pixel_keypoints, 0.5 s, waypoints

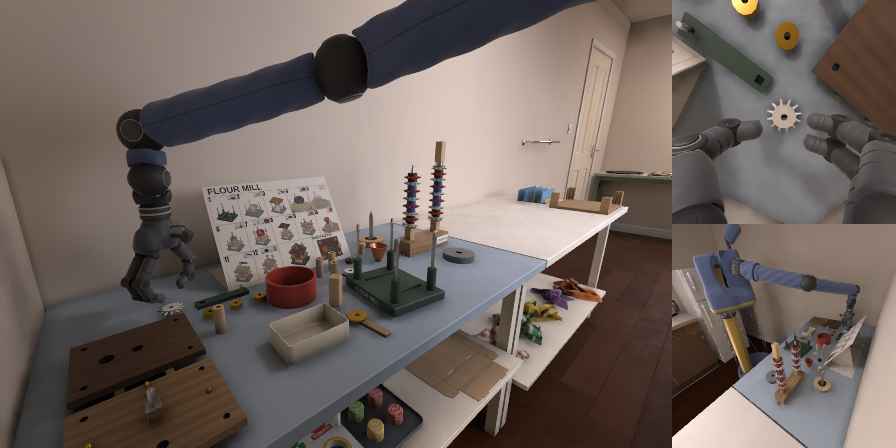R -389 159 709, 2 97 25, -31 24 -92, 51, tips 0 -37 161, 15 36 162, -15 36 162. Base. Camera 376, -1 -97 -25

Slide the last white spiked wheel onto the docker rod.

R326531504346594509319616500t500500500i500500500m500501500 B500500500
